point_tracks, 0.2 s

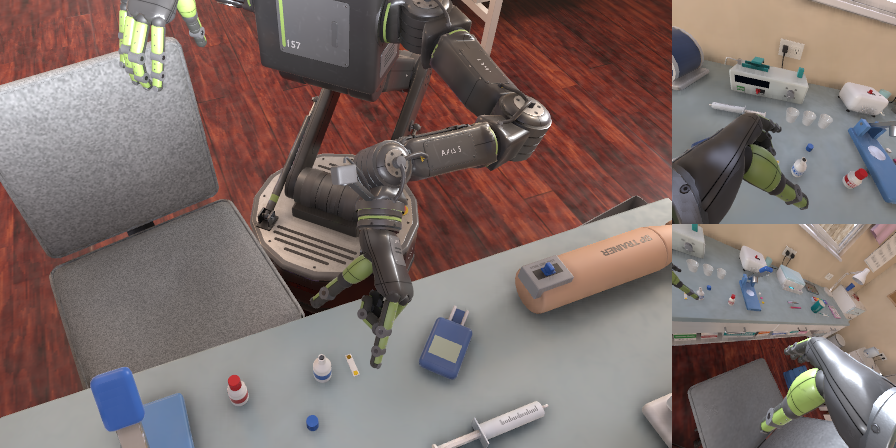R -227 -236 791, 0 65 76, -41 70 -59, 96, tips 15 -12 123, 21 106 124, 4 106 125, -13 107 122, -28 104 102. L 15 138 725, -56 81 19, -66 -57 49, 72, tips 15 12 123, 16 -105 124, 6 -43 74, -10 -40 66, -21 -39 60. Camera 720, -1 -65 -76
0: (156.0, -23.8, 0.700)
1: (199.4, 38.8, 0.826)
2: (152.6, 80.9, 0.757)
3: (0.015, -0.012, 0.123)
4: (0.021, 0.106, 0.124)
5: (0.004, 0.106, 0.125)
6: (-0.013, 0.107, 0.122)
7: (-0.028, 0.104, 0.102)
10: (399.6, 255.6, 0.702)
11: (324.1, 305.9, 0.747)
12: (370.6, 352.3, 0.702)
13: (0.015, 0.012, 0.123)
14: (0.016, -0.105, 0.124)
15: (0.006, -0.043, 0.074)
16: (-0.010, -0.040, 0.066)
17: (-0.021, -0.039, 0.060)

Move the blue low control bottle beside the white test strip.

0: (155.9, -23.4, 0.701)
1: (199.4, 39.2, 0.826)
2: (152.6, 81.2, 0.757)
10: (395.8, 260.3, 0.704)
11: (323.7, 313.1, 0.746)
12: (363.6, 353.3, 0.707)
13: (0.015, 0.000, 0.124)
14: (0.016, -0.094, 0.125)
